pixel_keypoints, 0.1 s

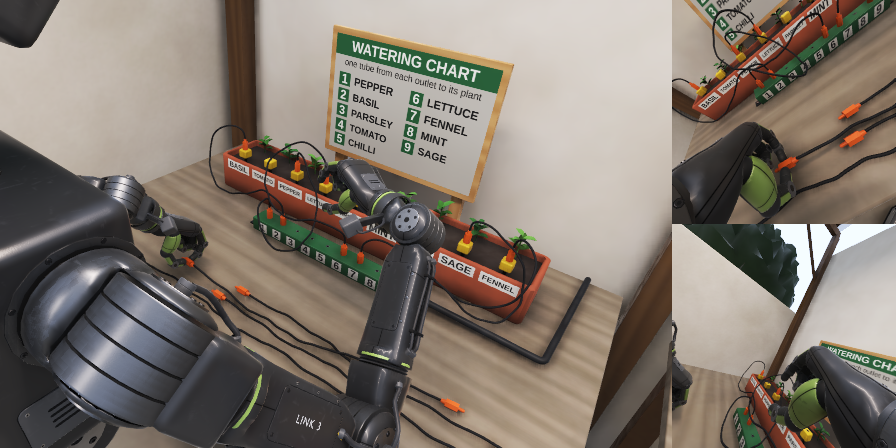R -19 -58 825, -56 18 81, -17 -98 10, 22, tips 15 21 124, 15 73 125, 6 43 74, -10 40 66, -21 39 59. L -319 85 976, -5 86 52, -59 39 -71, 1, tips 18 -34 106, 19 -57 108, 7 -44 65, -9 -41 58, -21 -40 52. Base. Camera 664, 8 -83 -56

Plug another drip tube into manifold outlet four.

R529425500491470500487433500t500499500i499500500m500500501r500500500l501500500 L350458485355539479361535474t500494497i501509495m500499498r499499499l500500499 B500500500
